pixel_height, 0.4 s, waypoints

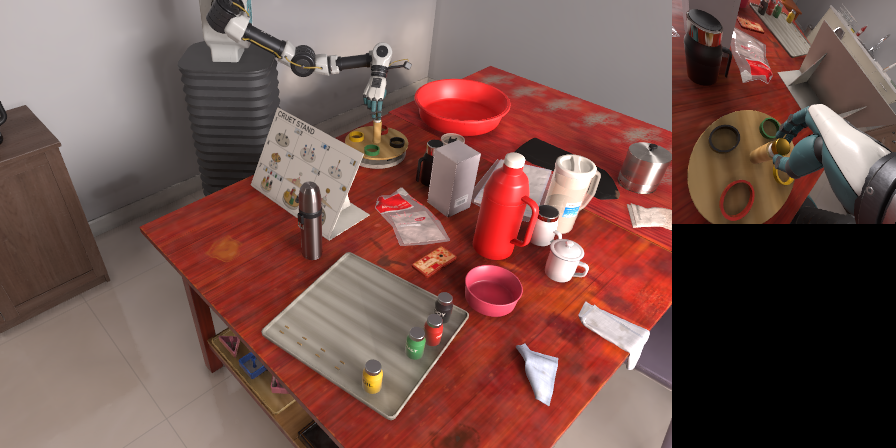R 159 955 1801, 1 100 -1, -28 -1 -96, 23, tips 13 27 124, 24 64 125, 6 65 125, -10 43 56, -22 42 51. Base. Camera 1124, 0 64 77, 100 0 0

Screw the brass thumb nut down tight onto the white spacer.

R377114169501529501485t506513497i499493498m501493498r500500500l500500500 B500500500
